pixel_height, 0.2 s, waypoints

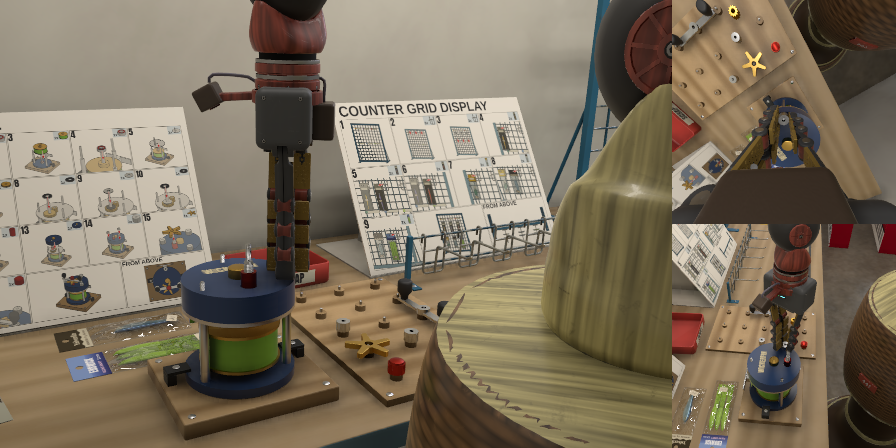R -47 232 677, 0 100 0, -4 0 -100, 15. Camera 385, 1 28 96, 100 -2 0

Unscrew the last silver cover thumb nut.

R286256153500445500494
